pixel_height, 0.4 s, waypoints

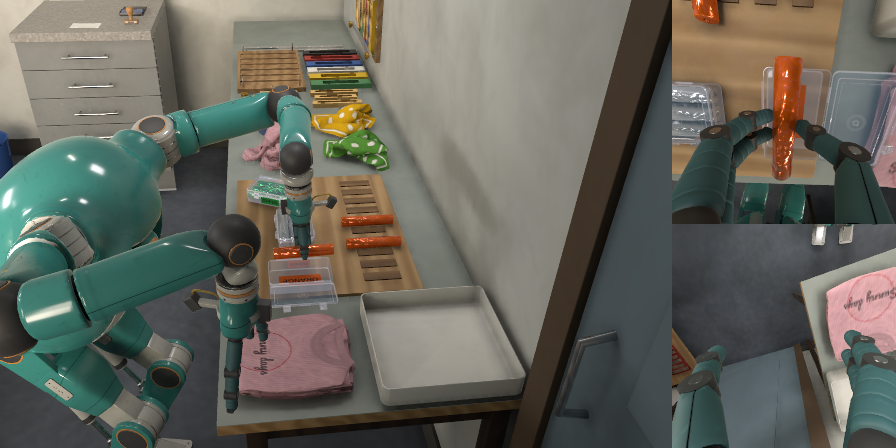R -127 712 679, 0 100 0, 14 0 99, 126, tips 0 -75 146, 12 74 147, -12 74 147. L -59 839 1168, 6 100 1, 12 0 -99, 22, tips 0 20 145, 12 -19 147, -12 -19 147. Base. Camera 933, 1 55 83, 100 -2 0

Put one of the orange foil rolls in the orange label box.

R244364221 L302255078499500499485t500492497i500508498m500506498 B500500500
